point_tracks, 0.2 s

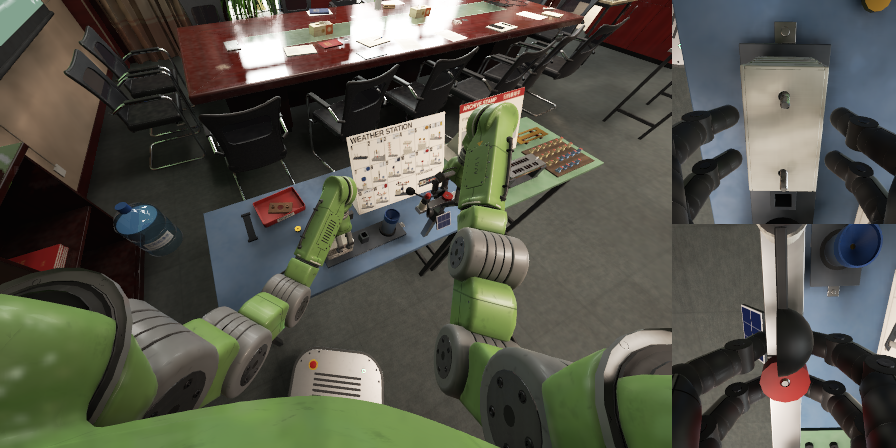R 342 -77 699, 0 57 82, -42 -75 52, 16, tips 18 -15 145, 18 17 145, -18 17 145, -18 -16 145. L 9 53 815, 0 57 82, -41 -75 52, 64, tips 19 40 146, 18 -40 146, -18 -40 146, -18 41 147. Base. Camera 808, 0 -56 -83
0: (462.5, 168.7, 0.600)
1: (448.5, 202.3, 0.689)
2: (440.7, 194.3, 0.708)
3: (0.018, -0.015, 0.145)
4: (0.018, 0.017, 0.145)
5: (-0.018, 0.017, 0.145)
6: (-0.018, -0.016, 0.145)
10: (337.8, 218.3, 0.716)
11: (332.8, 228.6, 0.837)
12: (342.3, 246.8, 0.793)
13: (0.019, 0.040, 0.146)
14: (0.018, -0.040, 0.146)
15: (-0.018, -0.040, 0.146)
16: (-0.018, 0.041, 0.147)
base: (0.000, 0.000, 0.000)

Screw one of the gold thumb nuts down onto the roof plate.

0: (462.6, 168.3, 0.599)
1: (447.0, 200.4, 0.692)
2: (442.3, 195.6, 0.703)
3: (0.018, 0.023, 0.120)
4: (0.017, -0.036, 0.099)
5: (-0.019, -0.035, 0.103)
6: (-0.019, 0.035, 0.101)
10: (336.4, 211.6, 0.699)
11: (331.4, 224.3, 0.817)
12: (341.6, 240.4, 0.778)
13: (0.019, 0.034, 0.147)
14: (0.018, -0.034, 0.147)
15: (-0.018, -0.034, 0.147)
16: (-0.018, 0.035, 0.147)
